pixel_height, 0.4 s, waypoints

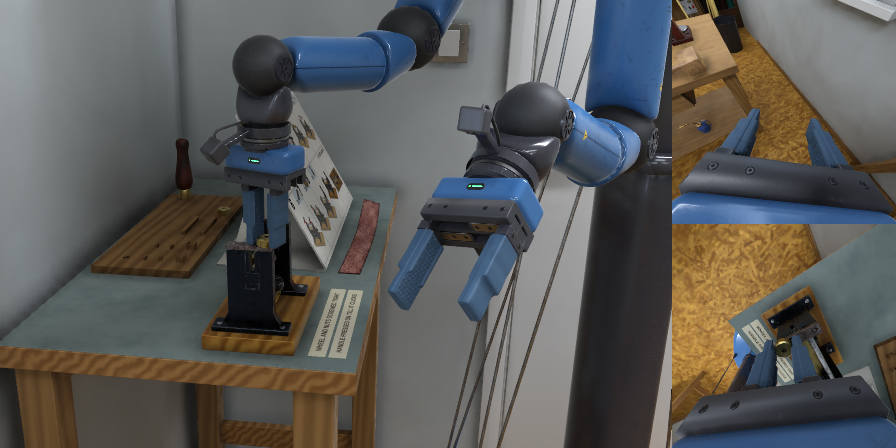R -89 355 994, 0 100 0, -89 0 46, 24. L 92 283 638, -48 57 -67, -72 18 67, 66. Base. Camera 514, 0 32 95, 100 -1 0

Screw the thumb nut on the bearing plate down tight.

R265234159500497500515 L436295231 B500500500
